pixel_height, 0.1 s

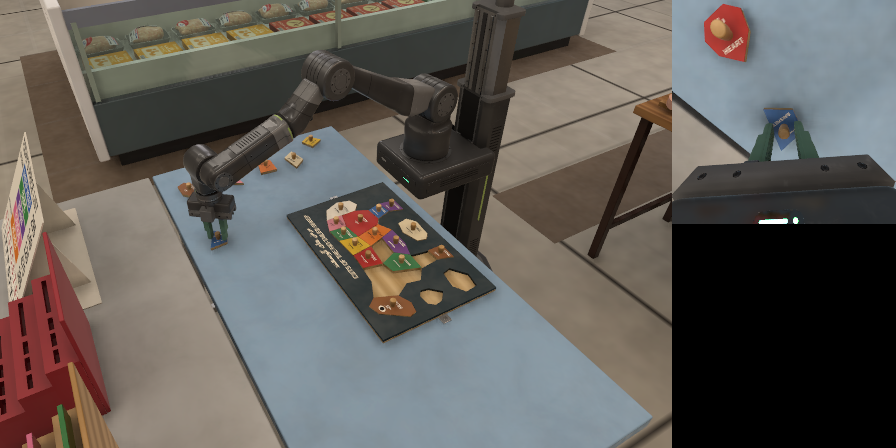R -324 920 1072, 0 100 0, 99 0 -15, 28. Base. Camera 945, -1 64 77, 100 1 0

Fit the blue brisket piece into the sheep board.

R216233025500500500472 B500500500
